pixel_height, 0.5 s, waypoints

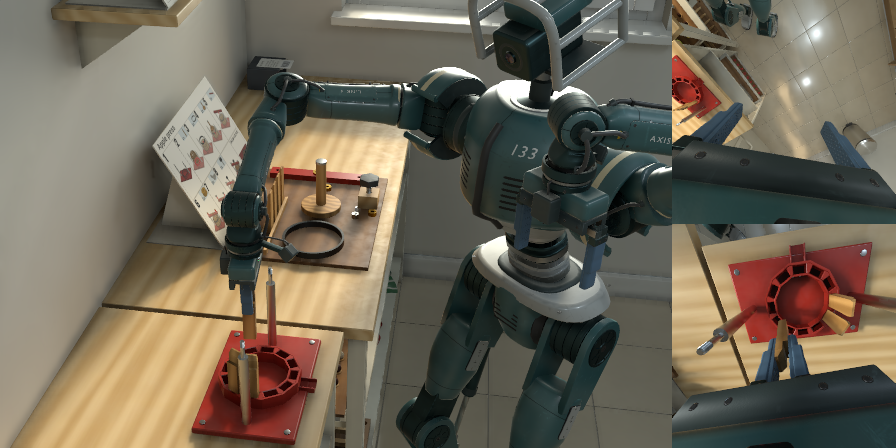R -153 996 1336, 1 100 1, -5 1 -100, 13. L 310 678 1022, 0 100 0, 59 0 -81, 110. Base. Camera 1158, 1 52 85, 100 -1 0

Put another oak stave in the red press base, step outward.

R267343150500453501487 L553258479 B500500500
